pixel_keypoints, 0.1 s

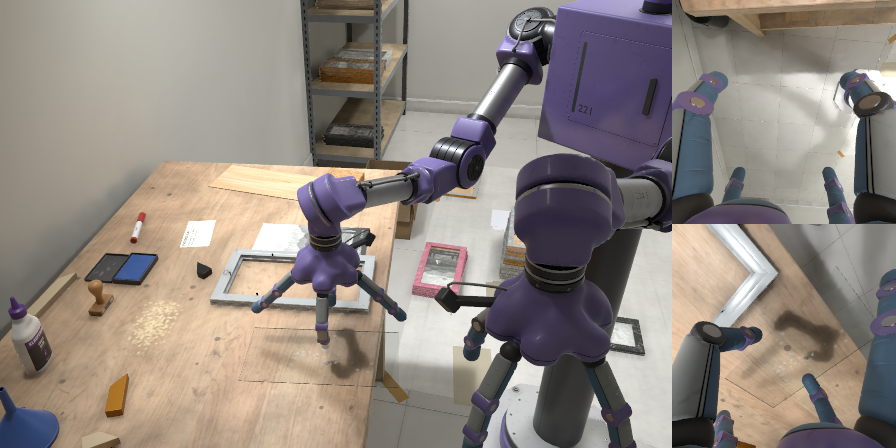R -17 188 1177, 1 85 53, -11 53 -84, 90, tips 0 -55 179, 145 0 158, 0 55 179, -143 0 160. L 244 211 705, 9 86 50, -55 -38 74, 195, tips 0 110 179, 110 0 179, 0 -110 179, -110 0 179. Camera 855, -4 -84 -54

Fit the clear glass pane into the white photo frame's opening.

R490568498495604513486680482t500474500i500500500m500526500r498500497 L709644500
